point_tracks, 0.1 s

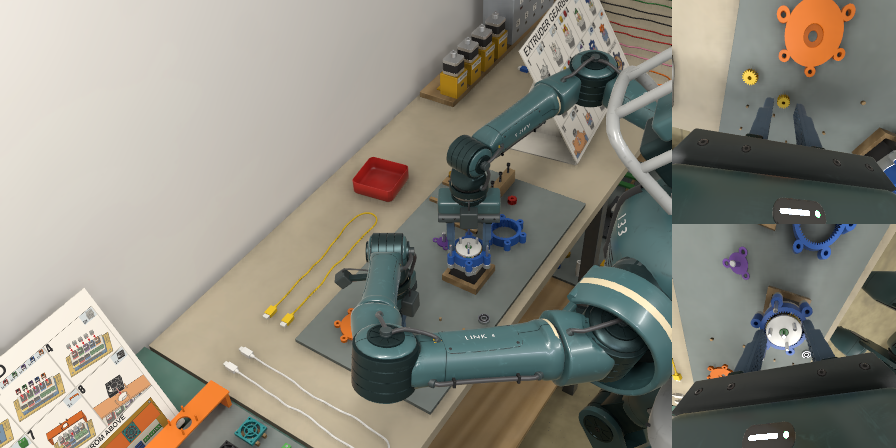R 253 36 1543, 11 74 67, 99 1 -16, 52. L 108 197 1465, 11 73 67, 45 -64 62, 29. Base. Camera 1193, -10 -73 -68
0: (467.9, 194.2, 1.462)
1: (448.7, 241.9, 1.548)
2: (487.0, 242.3, 1.537)
10: (390.4, 287.1, 1.384)
11: (400.0, 322.2, 1.480)
12: (389.1, 342.0, 1.449)
base: (0.000, 0.000, 0.000)

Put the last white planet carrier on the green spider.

0: (467.9, 194.6, 1.463)
1: (447.4, 242.3, 1.550)
2: (488.3, 242.7, 1.537)
